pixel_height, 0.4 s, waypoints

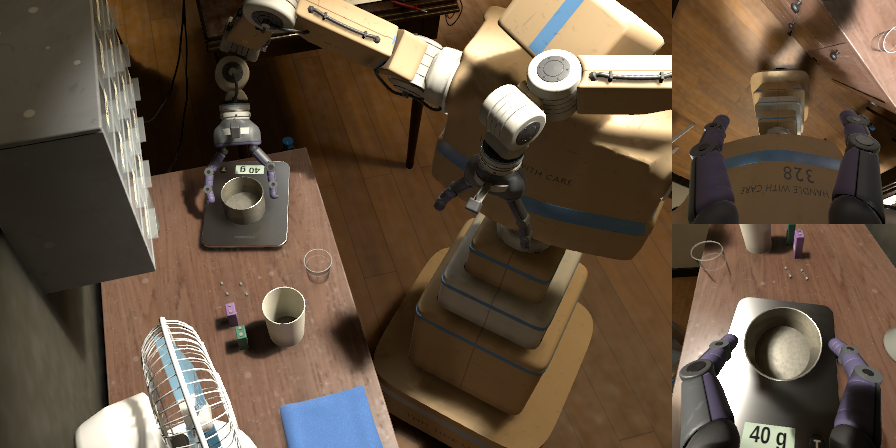R -185 1089 875, 7 67 -74, -100 0 -10, 108, tips 0 -63 146, 0 62 147. L 236 904 668, 0 100 0, -86 0 51, 126, tips 0 75 146, 0 -74 147. Camera 1148, 0 81 59, 100 0 0

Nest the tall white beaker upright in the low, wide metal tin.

R244190112503500500501t500500500i500501500 L482221244500500500500
